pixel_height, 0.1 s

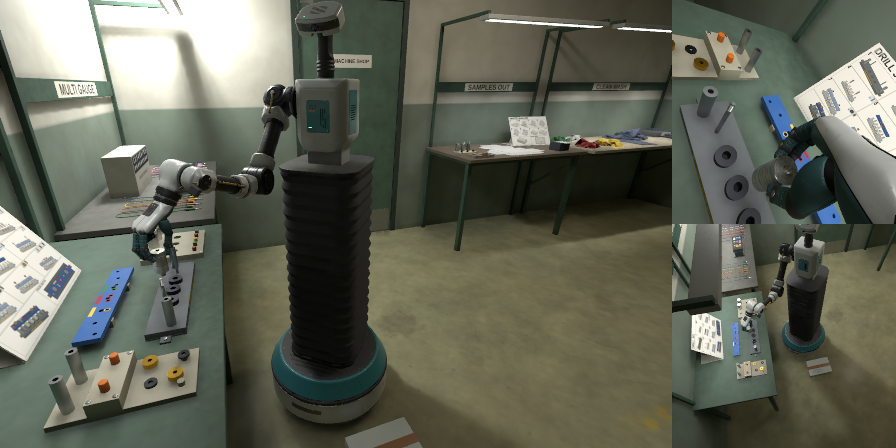R -478 415 810, 1 100 1, -57 1 -82, 27, tips 15 25 124, 23 67 125, 6 67 125, -10 42 56, -22 42 51. Base. Camera 555, 0 38 93, 100 0 0

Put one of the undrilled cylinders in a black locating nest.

R161263134499500500485t503534487i498482494m499483493r500500501l501499501 B500500500
